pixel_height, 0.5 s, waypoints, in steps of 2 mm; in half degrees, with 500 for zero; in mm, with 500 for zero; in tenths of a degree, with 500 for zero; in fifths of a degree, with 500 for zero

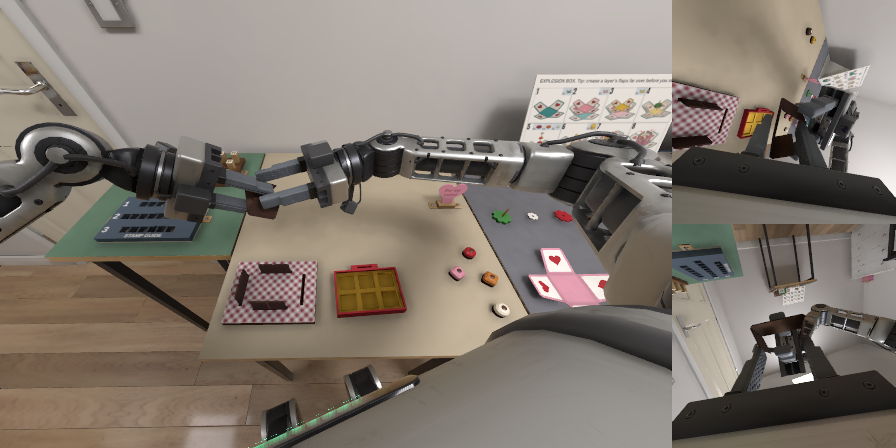R -112 240 277, -95 9 -31, 31 3 -95, 52. L -126 259 272, 77 57 28, 55 -82 15, 34. Base. Head -20 50. Camera 1266, 0 77 64, 100 0 0

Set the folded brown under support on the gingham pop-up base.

R267187513500500500477 L261195506500500500500 B500500500 E501500
